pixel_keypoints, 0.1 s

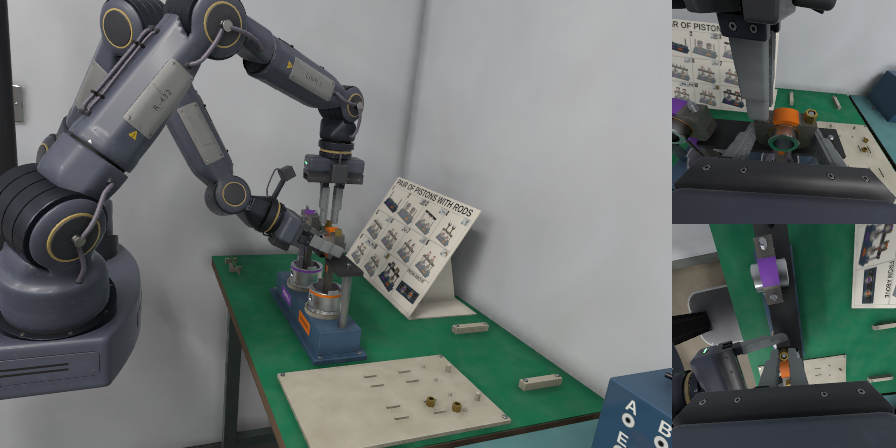R -14 -14 992, -10 96 26, 95 2 30, 12. L -15 40 976, 80 40 45, 36 27 -89, 74. Base. Camera 484, 10 -96 -25

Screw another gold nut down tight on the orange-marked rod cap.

R498401500480488500504489501 L440492500499539505485519496
